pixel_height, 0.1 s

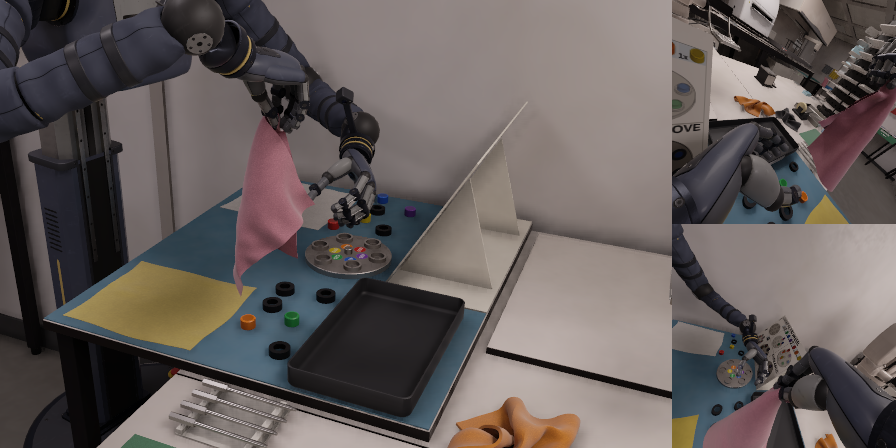R -80 307 1037, 8 94 32, 75 -27 60, 0, tips 13 44 125, 22 52 126, 4 52 126, -13 47 122, -28 49 109. L -9 495 1178, -67 39 -63, -68 -1 73, 52, tips 15 -13 124, 21 -80 125, 4 -80 125, -13 -81 122, -27 -83 109. Base. Camera 670, 1 41 91, 100 -2 0

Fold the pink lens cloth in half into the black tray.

R267116361500483500500t503514495i498492497m500495498r500500500l500500500 L322203172497504505501t500500500i500500501m500500500r500500500l500500500 B500500500
